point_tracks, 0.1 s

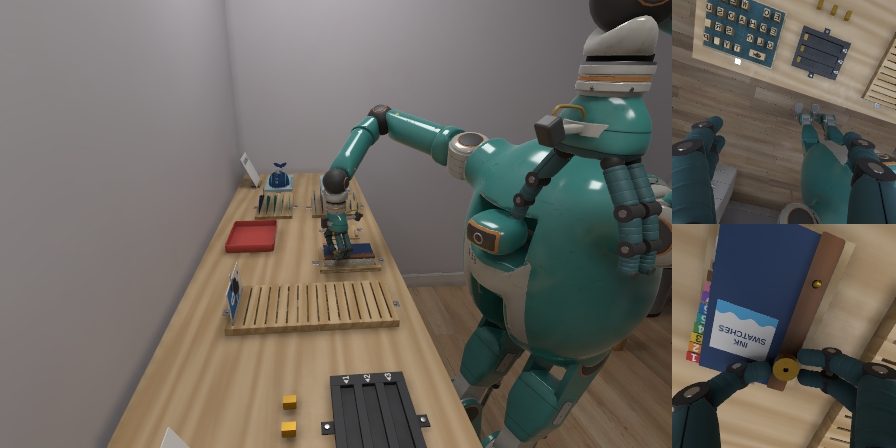R 2 96 1124, 1 91 40, 46 36 -82, 25, tips 0 -21 129, 12 21 131, -12 20 131. L 266 8 419, 0 92 40, -34 -38 86, 126, tips 0 75 145, 12 -74 147, -12 -74 147. Base. Camera 580, 0 -92 -40
0: (335.1, 218.1, 1.075)
1: (332.2, 251.3, 1.142)
2: (338.9, 257.6, 1.106)
3: (0.000, -0.021, 0.129)
4: (0.012, 0.021, 0.131)
5: (-0.012, 0.020, 0.131)
10: (599.9, 121.6, 0.371)
11: (519.6, 208.2, 0.482)
12: (636.3, 260.0, 0.356)
13: (0.000, 0.075, 0.145)
14: (0.012, -0.074, 0.147)
15: (-0.012, -0.074, 0.147)
base: (0.000, 0.000, 0.000)

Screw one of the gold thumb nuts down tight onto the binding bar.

0: (334.9, 217.6, 1.074)
1: (329.3, 252.1, 1.134)
2: (341.4, 256.0, 1.111)
4: (0.012, 0.020, 0.130)
5: (-0.012, 0.021, 0.131)
10: (599.9, 121.8, 0.371)
11: (519.6, 208.4, 0.482)
12: (636.3, 260.2, 0.356)
